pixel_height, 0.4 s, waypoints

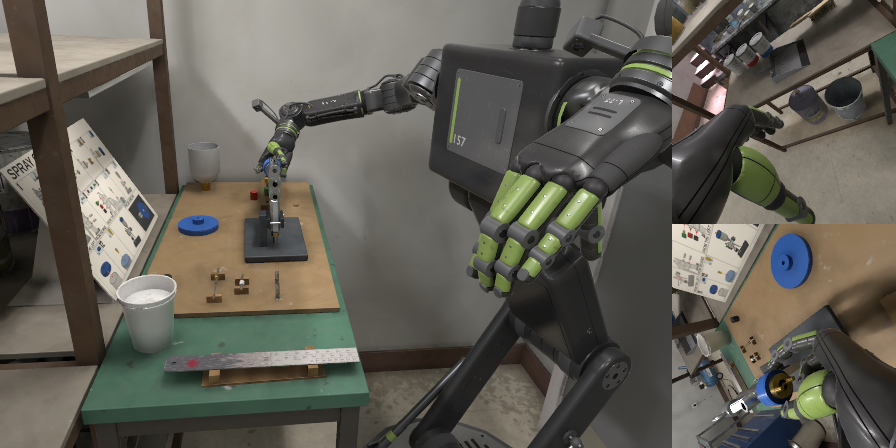R -141 357 1159, 17 -1 -99, -51 86 -9, 14, tips -5 26 124, 35 66 125, 7 44 69, -10 42 62, -22 41 56. L 178 181 365, 0 100 0, 92 0 39, 96, tips 15 12 123, 21 -106 124, 4 -106 125, -13 -107 122, -28 -104 102. Base. Camera 534, 2 40 92, 100 -4 0

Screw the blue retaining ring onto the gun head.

R271165176500500500486t510507500i492492498m500500499r500500500l501500499 L539256352 B500500500
